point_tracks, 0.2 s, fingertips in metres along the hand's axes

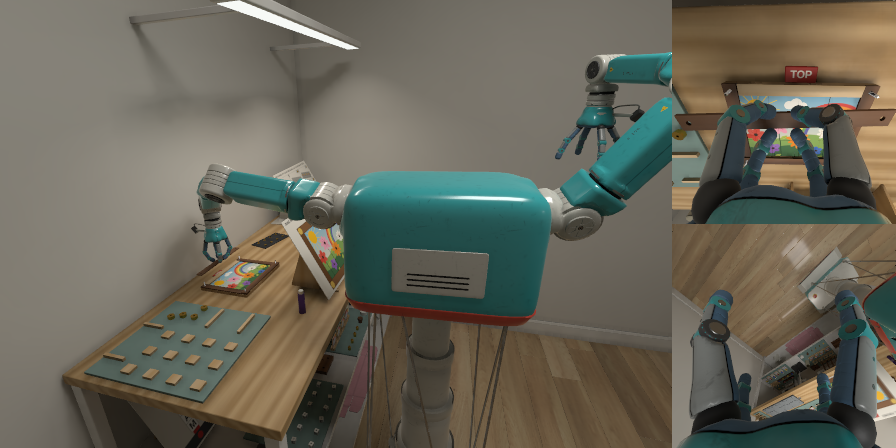R 682 -185 959, 4 94 35, -97 -5 23, 126, tips 0 -73 123, 72 0 123, 0 72 123, -72 0 123. L -439 127 1332, 4 94 34, -45 -29 85, 27, tips 0 19 122, 21 0 122, 0 -21 123, -20 0 122. Base. Camera 654, -4 -94 -35
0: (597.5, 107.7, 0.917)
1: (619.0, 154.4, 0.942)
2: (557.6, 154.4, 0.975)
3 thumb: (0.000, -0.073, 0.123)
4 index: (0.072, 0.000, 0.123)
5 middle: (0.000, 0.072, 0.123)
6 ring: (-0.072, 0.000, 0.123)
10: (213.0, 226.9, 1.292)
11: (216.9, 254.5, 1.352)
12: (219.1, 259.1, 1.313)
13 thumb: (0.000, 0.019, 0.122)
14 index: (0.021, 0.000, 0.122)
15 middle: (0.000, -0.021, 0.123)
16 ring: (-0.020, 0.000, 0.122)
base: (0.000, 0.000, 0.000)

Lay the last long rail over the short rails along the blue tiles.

0: (597.6, 107.7, 0.917)
1: (619.1, 154.4, 0.942)
2: (557.6, 154.4, 0.975)
10: (213.5, 227.2, 1.297)
11: (217.7, 255.4, 1.352)
12: (219.2, 258.6, 1.325)
13 thumb: (0.000, 0.015, 0.120)
14 index: (0.014, 0.000, 0.119)
15 middle: (0.000, -0.013, 0.119)
16 ring: (-0.013, 0.000, 0.119)
